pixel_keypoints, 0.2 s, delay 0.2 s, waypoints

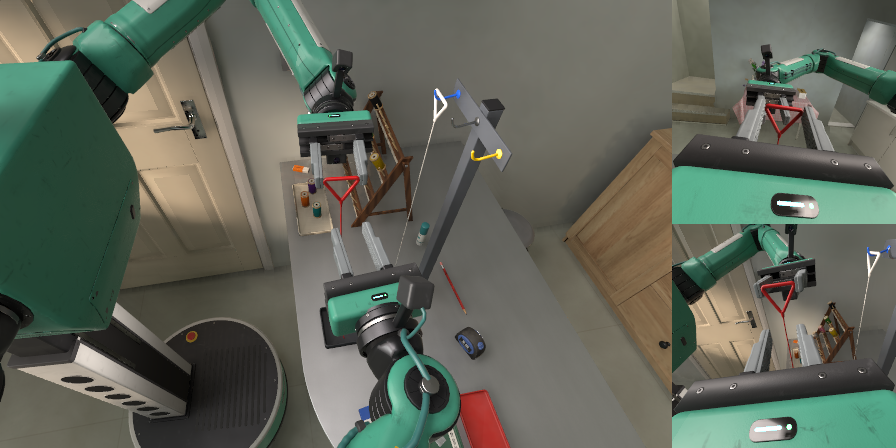R 22 16 461, -24 -73 64, 97 -20 14, 32. L 6 -65 467, 8 76 -65, -100 8 -3, 48. Camera 934, 0 -60 -80

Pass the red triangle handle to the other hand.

R534601546490496539526485538 L497351500483429500524424499
